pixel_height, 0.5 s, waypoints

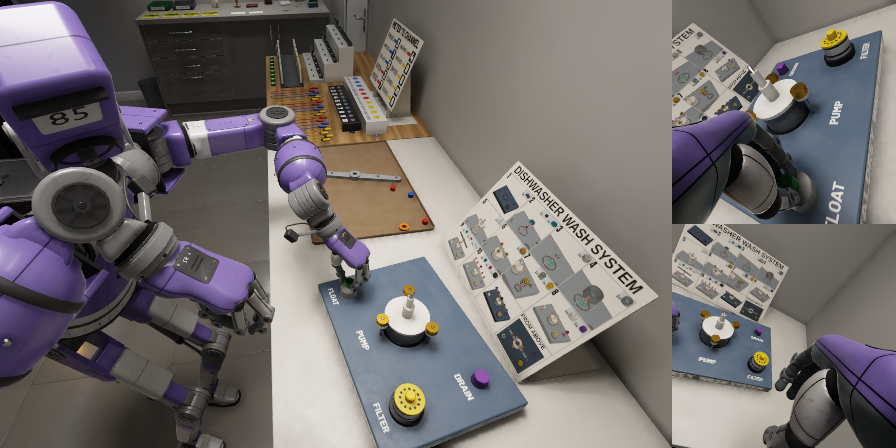R -136 398 261, 0 100 0, 99 0 -10, 39, tips 15 20 125, 24 74 126, 6 74 126, -10 40 66. L 27 646 525, 0 100 0, -89 0 45, 10, tips 15 -33 124, 24 -59 126, 7 -59 125, -10 -44 56. Base. Camera 730, 0 66 75, 100 1 0

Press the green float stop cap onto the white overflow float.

R235318332500500500501t500500500i500500500r500500500 L348280085500500500490t500499500i499501499m500500500r500500500 B500500500
